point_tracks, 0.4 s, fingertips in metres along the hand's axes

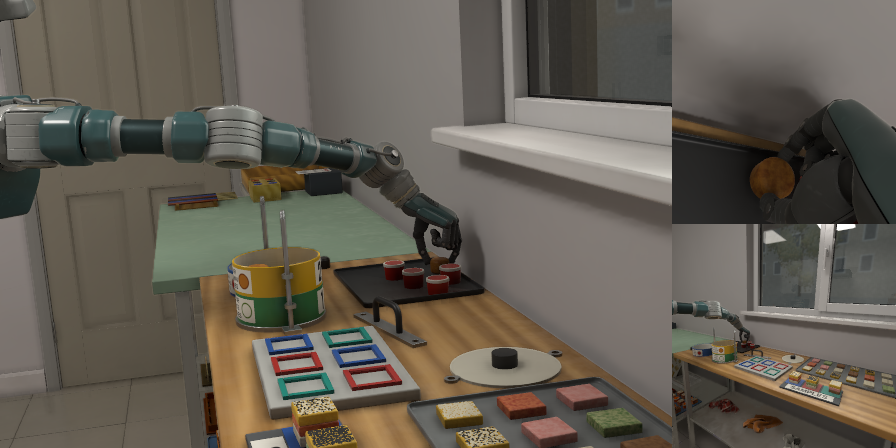R 205 67 1698, 8 96 25, 99 -4 -16, 19, tips 15 22 124, 15 70 125, 7 43 68, -10 41 61, -21 40 55. Base. Camera 1272, -7 -98 -18
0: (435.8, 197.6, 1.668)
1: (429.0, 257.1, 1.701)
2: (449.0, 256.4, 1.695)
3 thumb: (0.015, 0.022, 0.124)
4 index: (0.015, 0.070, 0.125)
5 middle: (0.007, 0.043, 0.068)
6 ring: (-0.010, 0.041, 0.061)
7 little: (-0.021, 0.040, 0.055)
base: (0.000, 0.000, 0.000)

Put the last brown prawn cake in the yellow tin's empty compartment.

0: (416.0, 175.2, 1.637)
1: (413.5, 236.1, 1.669)
2: (426.0, 235.7, 1.664)
3 thumb: (0.015, 0.027, 0.123)
4 index: (0.016, 0.066, 0.125)
5 middle: (0.006, 0.043, 0.069)
